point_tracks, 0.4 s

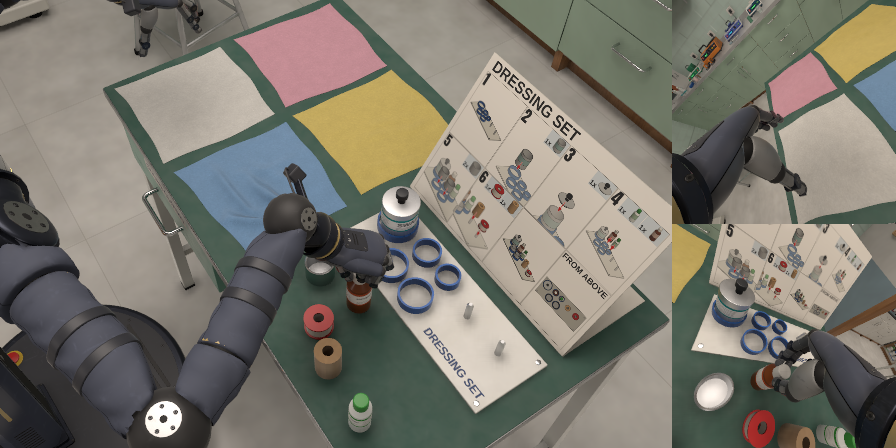R 39 79 1141, 0 58 82, 98 -15 10, 16, tips 15 30 124, 23 60 125, 7 61 125, -10 40 60, -21 39 54. L -323 -361 1382, 0 58 82, -79 50 -35, 96, tips 15 12 123, 21 -106 124, 4 -106 125, -13 -107 122, -28 -104 102. Base. Camera 1895, 0 -58 -82
0: (361.3, 229.9, 1.043)
1: (348.4, 274.0, 1.139)
2: (370.4, 270.6, 1.143)
3: (0.015, 0.030, 0.124)
4: (0.023, 0.060, 0.125)
5: (0.007, 0.061, 0.125)
6: (-0.010, 0.040, 0.060)
7: (-0.021, 0.039, 0.054)
10: (156.2, -14.9, 1.284)
11: (142.6, 50.0, 1.361)
12: (194.6, 25.6, 1.402)
13: (0.015, 0.012, 0.123)
14: (0.021, -0.106, 0.124)
15: (0.004, -0.106, 0.125)
16: (-0.013, -0.107, 0.122)
17: (-0.028, -0.104, 0.102)
base: (0.000, 0.000, 0.000)

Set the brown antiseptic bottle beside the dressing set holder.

0: (361.2, 225.8, 1.033)
1: (352.9, 269.9, 1.130)
2: (365.9, 267.9, 1.133)
3: (0.017, 0.045, 0.120)
4: (0.023, 0.053, 0.123)
5: (0.006, 0.053, 0.122)
6: (-0.010, 0.041, 0.057)
7: (-0.021, 0.041, 0.051)
10: (156.0, -14.9, 1.284)
11: (142.6, 50.0, 1.361)
12: (194.5, 25.6, 1.402)
